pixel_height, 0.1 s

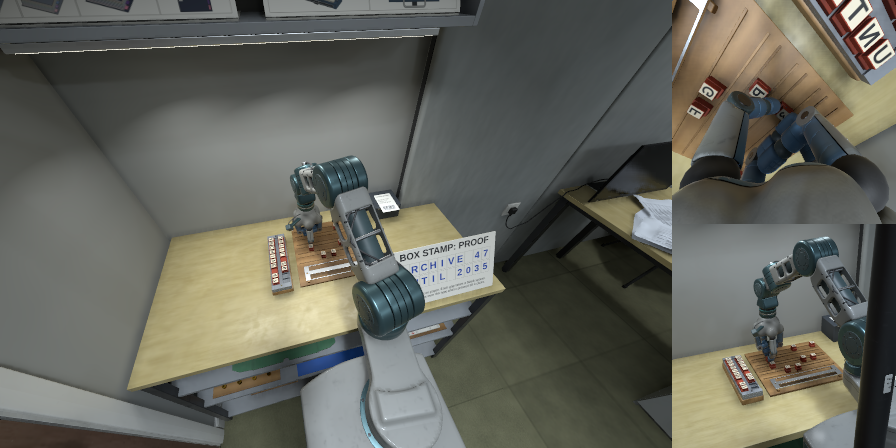R -106 718 641, 0 100 0, -22 0 98, 21, tips 0 -20 157, -23 0 97, 0 20 157, 15 0 128. Base. Camera 752, 0 71 70, 100 0 0

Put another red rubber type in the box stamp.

R309235034500500500492t500504500i499500502m500496500r503500497 B500500500
